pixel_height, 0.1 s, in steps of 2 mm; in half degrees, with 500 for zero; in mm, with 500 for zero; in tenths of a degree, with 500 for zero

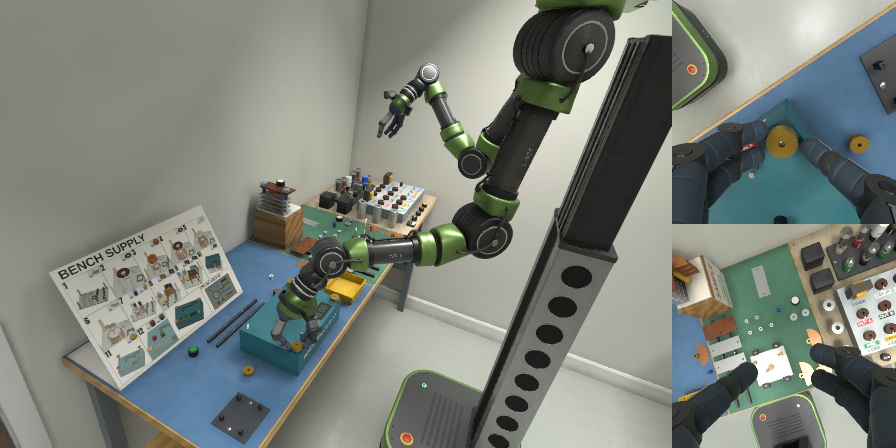R 210 313 1368, -32 93 20, 65 6 75, 42, tips 0 -30 145, 12 29 147, -12 29 146. L -35 654 644, 3 100 1, -91 3 -42, 27, tips 0 22 145, 12 -21 147, -12 -22 147. Base. Camera 1556, 4 46 89, 100 -9 0

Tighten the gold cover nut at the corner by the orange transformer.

R384132621500500500499t500500500i500500500m500500500 L296338457500466500501t500500500i500500500m500500500 B500500500
